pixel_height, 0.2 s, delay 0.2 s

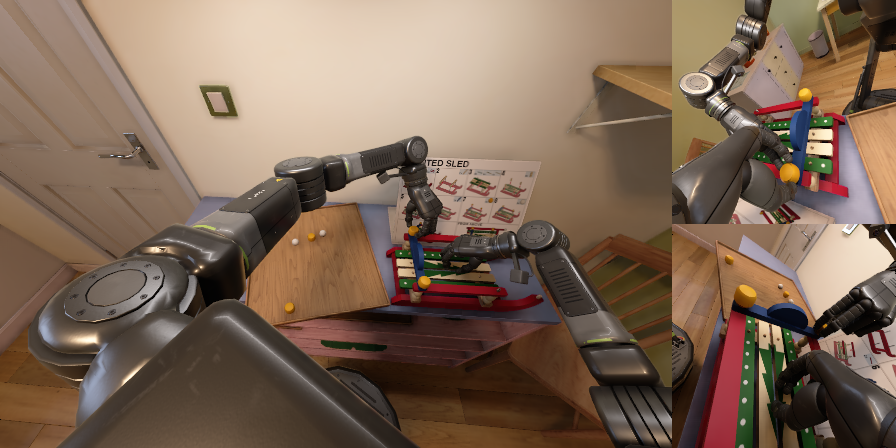R 344 577 336, 0 100 1, -83 0 56, 15, tips 16 32 124, 24 63 125, 7 62 125, -10 40 66, -22 39 59. L 232 508 425, -1 100 0, -56 0 83, 23, tips 13 -26 124, 24 -65 125, 5 -63 126, -10 -43 56, -22 -41 51. Base. Head 34 49. Camera 657, 0 75 66, 100 0 0

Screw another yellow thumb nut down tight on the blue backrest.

R451271061499500501512t496488501i500500500m500500500r500500500l500500499 L413228147500427500510t501503500i500496500m501492500r500501504l500502503 B500500500 E499500
